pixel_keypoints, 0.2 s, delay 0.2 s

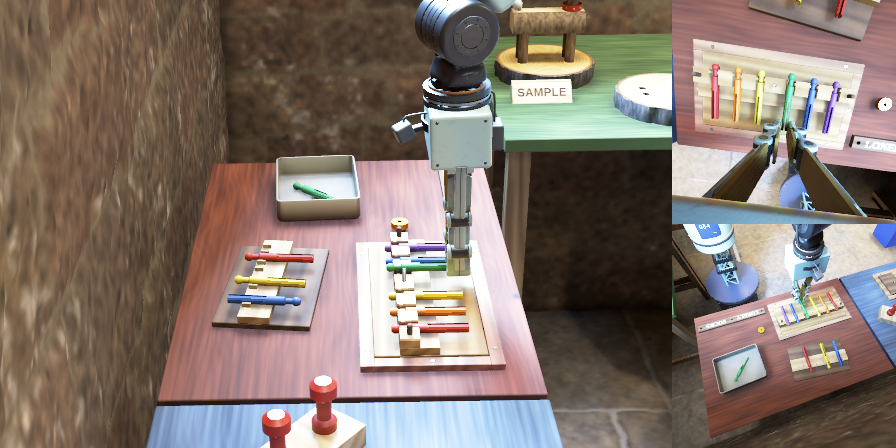R 173 47 1590, 6 89 46, 0 -46 89, 11. Camera 837, -2 -89 -46

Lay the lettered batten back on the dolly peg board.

R619446504621565505619552502
